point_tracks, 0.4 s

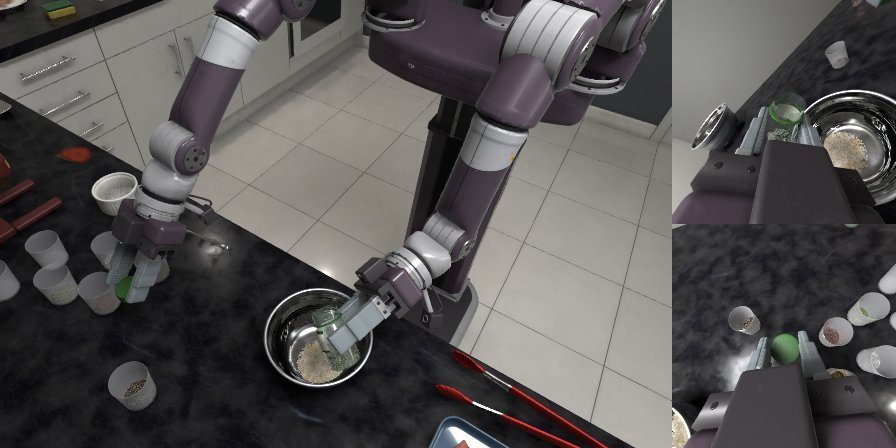R -314 92 651, -43 88 20, -79 -47 40, 41. L -2 151 581, -75 60 -26, -29 4 95, 42. Camera 670, 3 -68 -73
0: (154.0, 213.2, 0.628)
1: (138.5, 294.8, 0.639)
2: (114.7, 273.6, 0.664)
10: (397.5, 278.5, 0.613)
11: (327.1, 330.9, 0.611)
12: (340.6, 340.4, 0.552)

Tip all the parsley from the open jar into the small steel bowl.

0: (153.7, 212.8, 0.628)
1: (136.2, 292.5, 0.642)
2: (116.4, 274.9, 0.662)
10: (397.4, 277.9, 0.612)
11: (327.9, 331.1, 0.606)
12: (339.3, 339.0, 0.556)
